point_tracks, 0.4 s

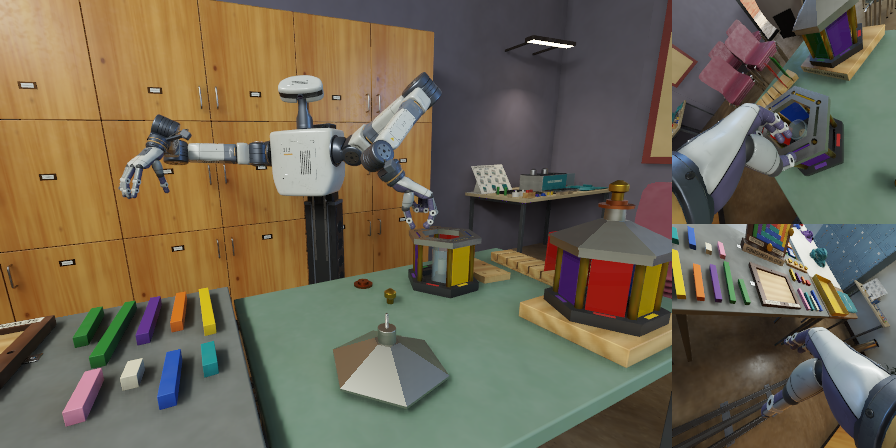R -572 -99 972, 4 98 21, -35 21 -91, 96, tips 15 -12 123, 21 106 124, 4 106 125, -13 107 122, -28 104 102. L 233 0 880, 9 98 20, -100 9 3, 23, tips 15 -28 124, 23 -66 126, 6 -65 125, -10 -40 66, -22 -39 60. Base. Camera 368, -4 -98 -21
0: (142.8, 150.8, 0.946)
1: (165.2, 188.7, 1.024)
2: (131.5, 193.1, 0.919)
3: (0.015, -0.012, 0.123)
4: (0.021, 0.106, 0.124)
5: (0.004, 0.106, 0.125)
6: (-0.013, 0.107, 0.122)
7: (-0.028, 0.104, 0.102)
10: (416.9, 179.9, 0.857)
11: (410.9, 223.7, 0.881)
12: (426.2, 222.4, 0.880)
13: (0.015, -0.028, 0.124)
14: (0.023, -0.066, 0.126)
15: (0.006, -0.065, 0.125)
16: (-0.010, -0.040, 0.066)
17: (-0.022, -0.039, 0.060)
base: (0.000, 0.000, 0.000)

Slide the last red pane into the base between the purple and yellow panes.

0: (142.9, 150.7, 0.947)
1: (165.2, 188.6, 1.025)
2: (131.6, 193.0, 0.919)
10: (443.8, 170.9, 0.851)
11: (436.2, 214.9, 0.880)
12: (452.3, 214.4, 0.869)
17: (-0.021, -0.039, 0.060)
